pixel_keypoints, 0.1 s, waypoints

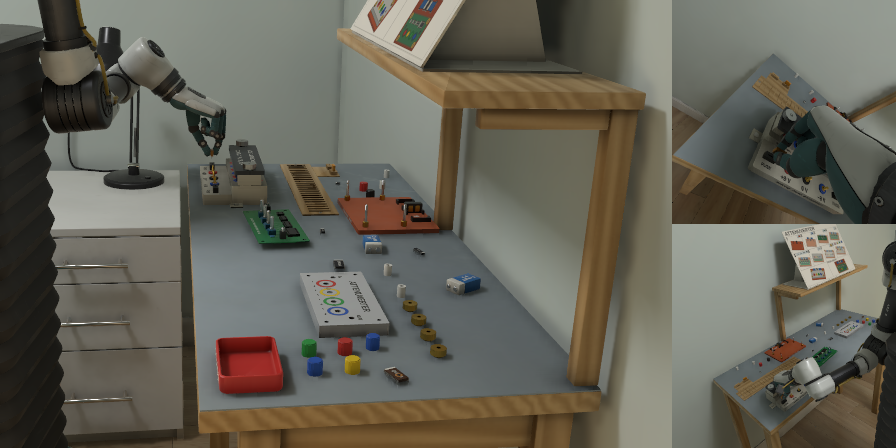R -255 -152 1789, 9 94 32, 98 -14 13, 0, tips 15 40 124, 16 55 125, 7 45 63, -10 43 56, -22 42 50. Base. Camera 474, 4 -95 -31

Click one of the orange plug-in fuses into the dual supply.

R367307501370394501380393501t502515494i503486494m500500500r500500500l501499501 B500500500
